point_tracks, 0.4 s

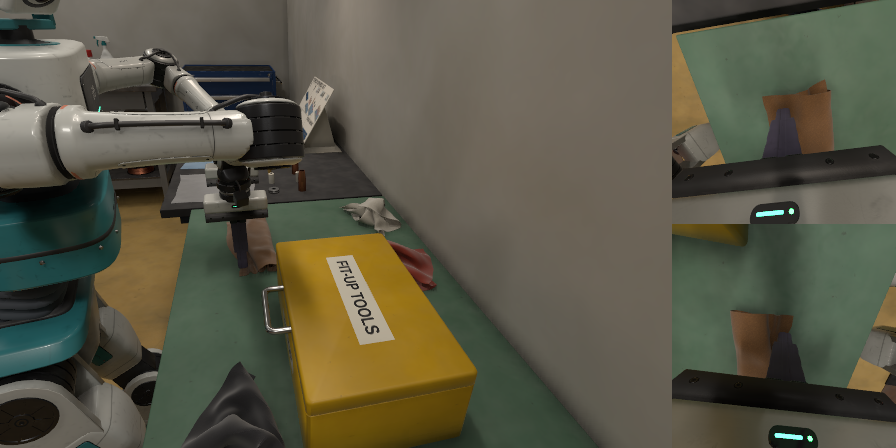R -216 86 898, -2 88 47, -97 10 -22, 0. L -270 -4 1064, -2 89 46, 97 -9 22, 0. Base. Camera 511, 3 -89 -46
0: (236.5, 213.9, 0.842)
1: (246.1, 259.8, 0.900)
2: (237.2, 260.8, 0.896)
10: (232.3, 180.4, 1.009)
11: (240.4, 221.0, 1.067)
12: (232.9, 221.7, 1.062)
base: (0.000, 0.000, 0.000)

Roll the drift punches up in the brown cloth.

0: (236.7, 214.7, 0.842)
1: (246.1, 260.6, 0.900)
2: (236.8, 261.6, 0.895)
10: (228.6, 179.0, 1.004)
11: (236.6, 219.9, 1.062)
12: (229.1, 220.5, 1.058)
